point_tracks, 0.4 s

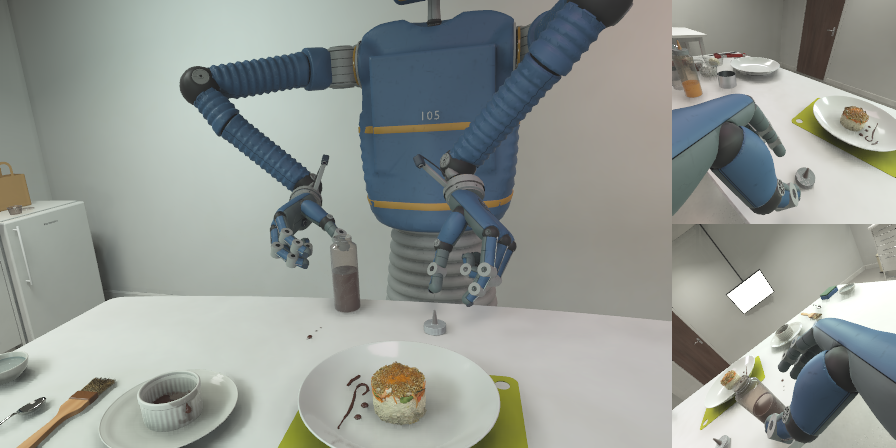R -32 57 1087, 57 55 -61, -80 21 -56, 82, tips 27 22 198, 42 130 200, 11 130 200, -18 65 106. L 233 127 940, -42 90 -12, -58 -16 80, 35, tips 27 -33 198, 27 -117 200, 11 -70 120, -18 -65 107. Camera 447, -7 -96 -25
0: (294.3, 219.2, 1.160)
1: (339.0, 242.6, 1.116)
2: (302.6, 253.2, 1.058)
3: (0.027, 0.022, 0.198)
4: (0.042, 0.130, 0.200)
5: (0.011, 0.130, 0.200)
6: (-0.018, 0.065, 0.106)
10: (475.6, 232.1, 0.954)
11: (442.1, 283.1, 0.961)
12: (463.6, 290.6, 0.918)
13: (0.027, -0.033, 0.198)
14: (0.027, -0.117, 0.200)
15: (0.011, -0.070, 0.120)
16: (-0.018, -0.065, 0.107)

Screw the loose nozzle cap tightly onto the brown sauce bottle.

0: (306.7, 226.9, 1.119)
1: (353.1, 252.0, 1.074)
2: (316.7, 263.1, 1.018)
3: (0.026, 0.023, 0.198)
4: (0.042, 0.128, 0.200)
5: (0.011, 0.129, 0.199)
6: (-0.018, 0.065, 0.107)
10: (460.9, 253.0, 0.934)
11: (426.9, 305.0, 0.942)
12: (448.1, 313.6, 0.899)
13: (0.026, -0.032, 0.198)
14: (0.027, -0.116, 0.200)
15: (0.011, -0.070, 0.119)
16: (-0.018, -0.065, 0.106)
